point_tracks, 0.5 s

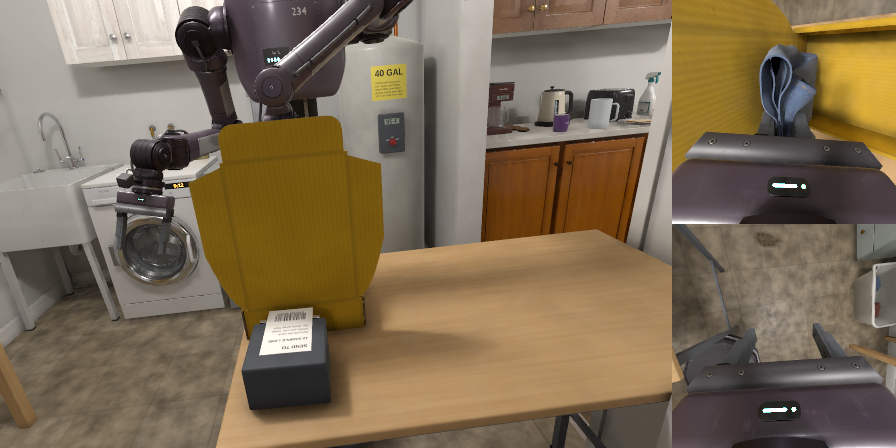R -442 51 853, -12 99 4, -99 -12 -6, 81. L -82 7 698, 13 96 -25, 9 24 97, 20. Base. Camera 436, -8 -93 -35
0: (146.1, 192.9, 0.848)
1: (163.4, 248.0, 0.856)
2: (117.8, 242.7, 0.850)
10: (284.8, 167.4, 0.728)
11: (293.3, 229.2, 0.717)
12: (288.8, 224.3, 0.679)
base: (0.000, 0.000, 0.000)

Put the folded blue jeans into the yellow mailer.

0: (146.2, 192.9, 0.848)
1: (163.5, 248.0, 0.857)
2: (117.8, 242.8, 0.851)
10: (287.6, 186.2, 0.737)
11: (295.5, 247.3, 0.723)
12: (292.2, 244.4, 0.692)
